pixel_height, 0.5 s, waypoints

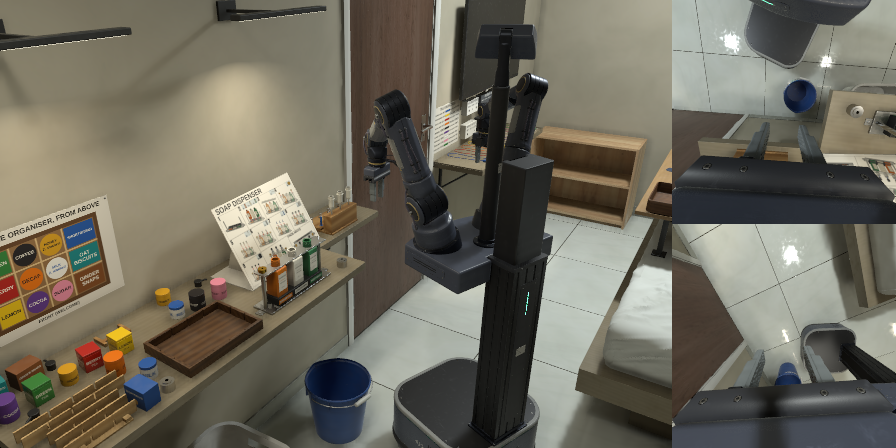R 621 787 2360, -1 100 0, 59 0 -80, 55. L 134 781 1970, 0 100 0, -59 0 -81, 40. Base. Camera 982, -1 41 91, 100 2 0

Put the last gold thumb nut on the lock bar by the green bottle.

R482161196500500500500 L376195201500500500500 B517454500
